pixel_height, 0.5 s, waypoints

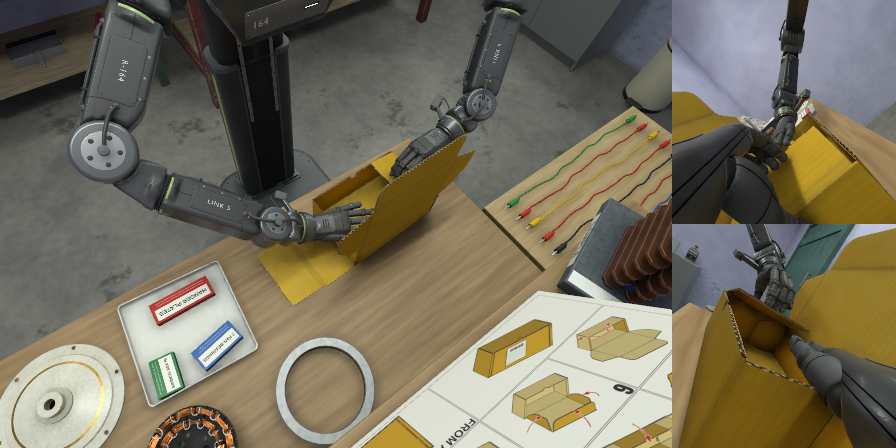R 71 758 405, 41 87 26, 89 -45 8, 24, tips 43 88 62, 23 120 82, 3 129 86, -15 121 82, -34 103 71. L 199 692 520, -37 88 -30, 69 47 55, 62, tips 13 -2 105, 17 -77 105, 3 -76 105, -11 -77 102, -23 -78 91. Base. Camera 778, 5 88 48, 100 -6 0

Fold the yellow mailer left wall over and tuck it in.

R345227016502500500500t501500500i500500500m500500500l500499500 L399176069509501488484t500493500i500505500m500501500r500506500l500506501
